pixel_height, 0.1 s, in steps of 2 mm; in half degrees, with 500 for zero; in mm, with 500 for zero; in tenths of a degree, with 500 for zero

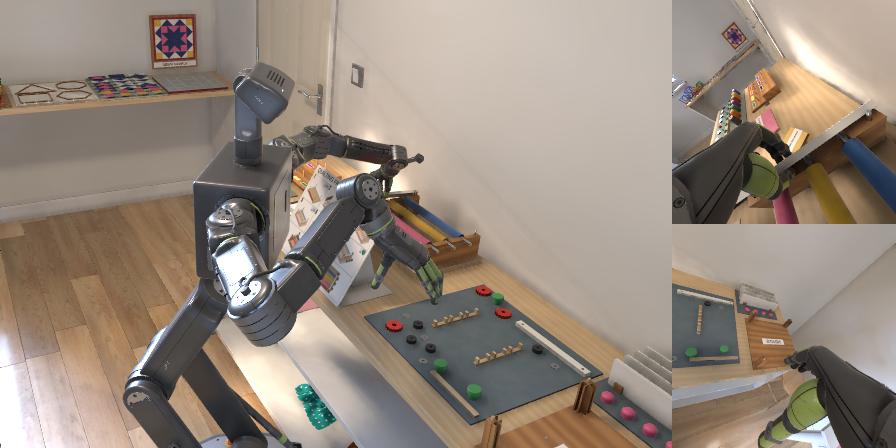R 175 686 1127, 0 100 0, 98 0 -20, 96, tips 15 -12 123, 21 106 124, 4 106 125, -13 107 122, -28 104 102. L 214 948 2160, 3 100 4, 46 2 -89, 7, tips 16 -37 122, 24 -60 125, 6 -59 124, -10 -42 60, -21 -40 55. Base. Camera 1857, 3 44 90, 100 -6 0

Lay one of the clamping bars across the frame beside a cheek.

R404287586t500500500 L380197454500500500524t499516502i500491500m500490501r500502504l500500501 B500500500
